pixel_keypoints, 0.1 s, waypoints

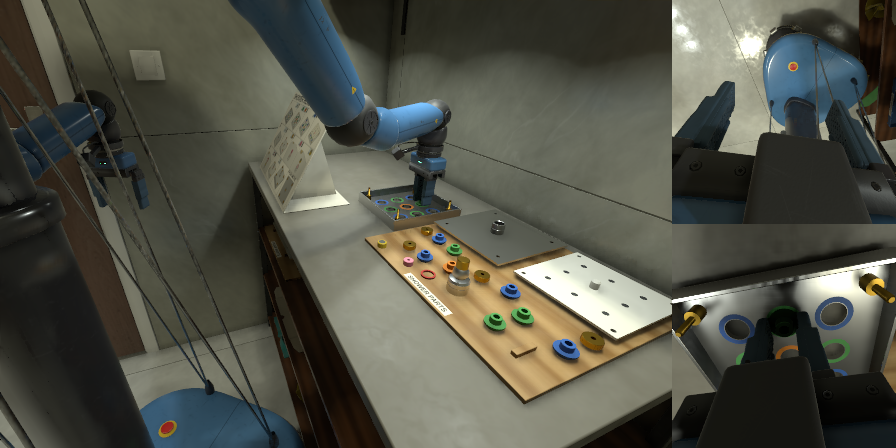R 241 -71 911, -2 89 45, 38 43 -82, 27. L -531 -55 817, -1 89 46, 100 5 -7, 94. Base. Camera 377, 1 -89 -46

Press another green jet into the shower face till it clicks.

R593382484581442486592451485 L274396500310468500267464501 B500500500
